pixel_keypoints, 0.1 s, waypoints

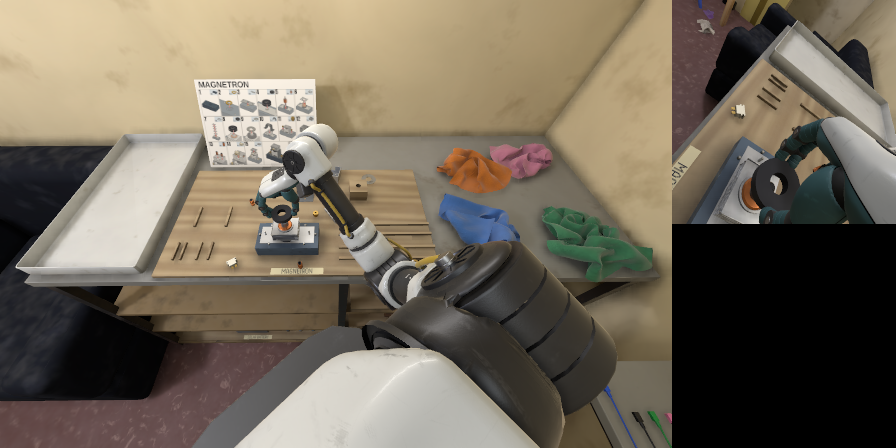R -143 -32 668, 0 60 80, -100 -1 1, 47, tips 15 15 124, 24 77 126, 7 78 125, -10 43 56, -22 42 51. Base. Head -41 53. Camera 677, 0 -60 -80

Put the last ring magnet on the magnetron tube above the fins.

R436429501455480501435480501t501517497i499491499m499491498r500500500l500500500 B500500500 E504499
